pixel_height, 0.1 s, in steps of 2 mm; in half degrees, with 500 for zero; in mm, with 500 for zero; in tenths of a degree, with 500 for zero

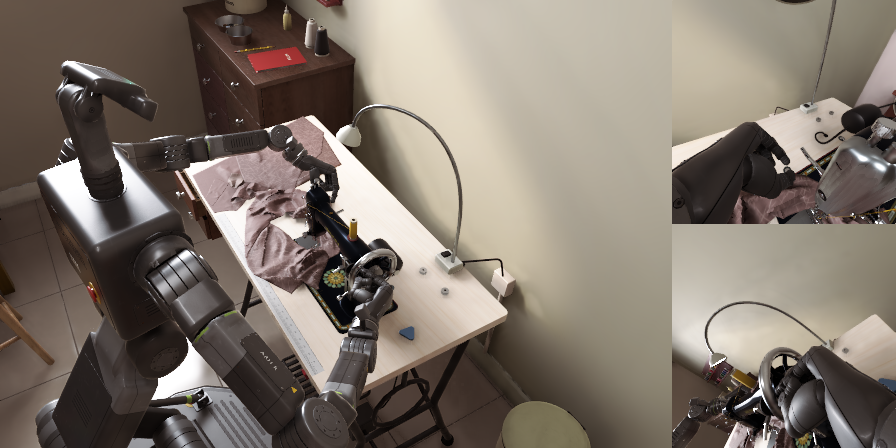R 61 1004 935, -41 0 91, 91 0 41, 0, tips 21 44 80, 17 48 125, 6 44 75, -10 40 66, -22 38 60. L -22 1073 1284, 18 77 -61, -96 1 -27, 1, tips 15 -35 124, 16 -59 125, 6 -43 74, -10 -40 66, -21 -39 60. Base. Camera 1967, 0 67 74, 100 0 0

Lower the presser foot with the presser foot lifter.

R359278471500500500500t500500500i500500500m500500500r500500500l500500500 L337201452492494498500t500500500i500499499m500500501r500500500l500500500 B500500500
